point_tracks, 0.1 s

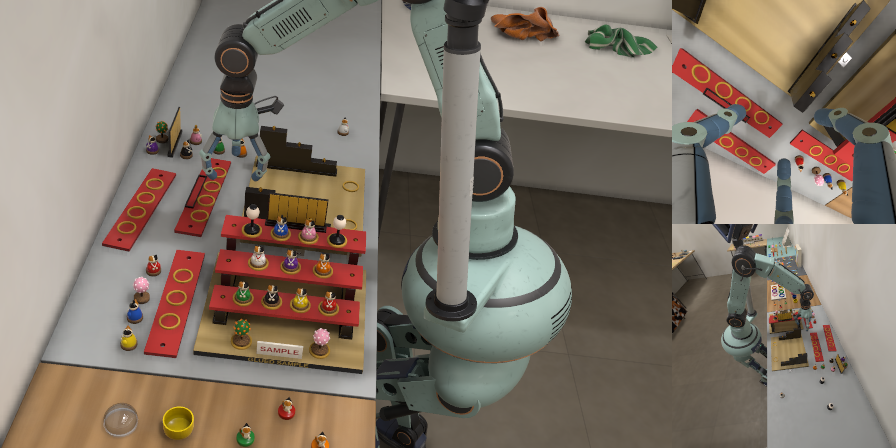R -199 -114 1535, -10 77 64, 6 64 -76, 84, tips 0 -56 147, 40 23 146, -41 24 147. Base. Camera 1808, 11 -77 -63
0: (235.3, 113.3, 1.459)
1: (235.0, 150.2, 1.575)
2: (233.1, 181.1, 1.495)
3: (0.000, -0.056, 0.147)
4: (0.040, 0.023, 0.146)
5: (-0.041, 0.024, 0.147)
base: (0.000, 0.000, 0.000)

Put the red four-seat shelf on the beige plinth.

0: (200.9, 113.4, 1.463)
1: (200.9, 152.8, 1.572)
2: (201.8, 178.0, 1.508)
3: (0.000, -0.047, 0.146)
4: (0.030, 0.017, 0.135)
5: (-0.031, 0.018, 0.137)
